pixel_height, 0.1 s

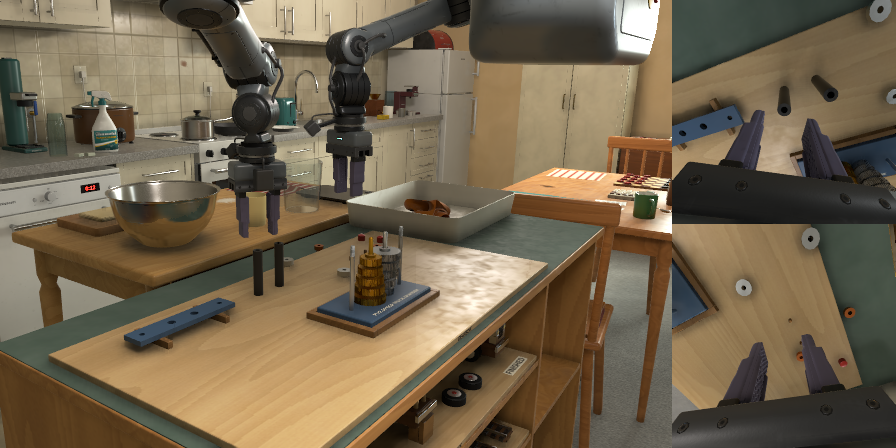R 29 247 1279, 0 100 0, -64 0 77, 40. L -138 283 1078, 0 100 0, 91 0 42, 44. Base. Camera 425, 0 25 97, 100 -1 0

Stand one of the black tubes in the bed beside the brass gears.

R347188178 L255232131500500500496 B500500500
